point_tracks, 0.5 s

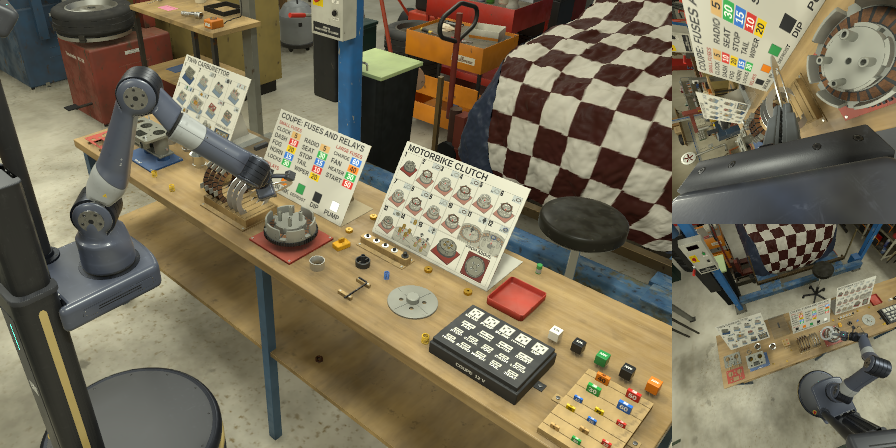R -201 -114 1846, 5 10 99, 32 94 -11, 2. Base. Camera 1099, 0 -84 -55
0: (259.6, 177.0, 1.727)
1: (265.4, 180.7, 1.847)
2: (267.6, 187.5, 1.845)
base: (0.000, 0.000, 0.000)

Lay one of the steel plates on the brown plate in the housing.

0: (263.9, 205.2, 1.709)
1: (272.9, 194.7, 1.824)
2: (274.0, 201.4, 1.828)
